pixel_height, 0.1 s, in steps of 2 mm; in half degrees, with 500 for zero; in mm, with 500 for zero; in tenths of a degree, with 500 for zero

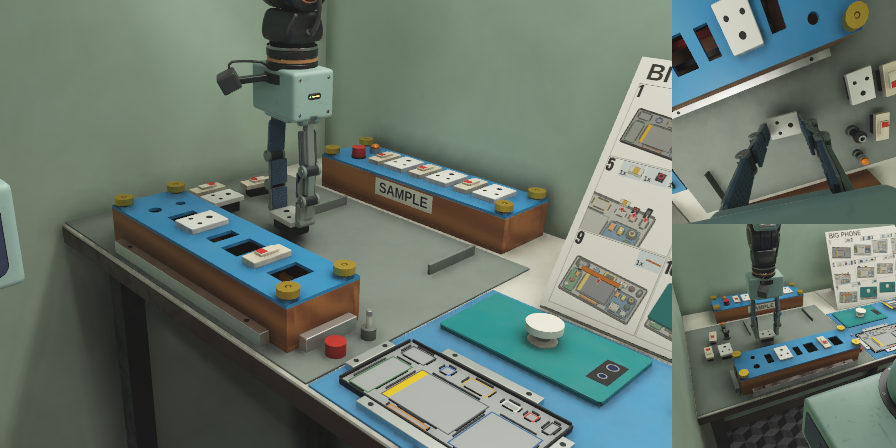R -52 348 909, -1 100 0, -61 -1 79, 51. Base. Camera 1200, 1 38 92, 100 -2 0

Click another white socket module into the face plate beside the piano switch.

R287181442500513500493 B500500500
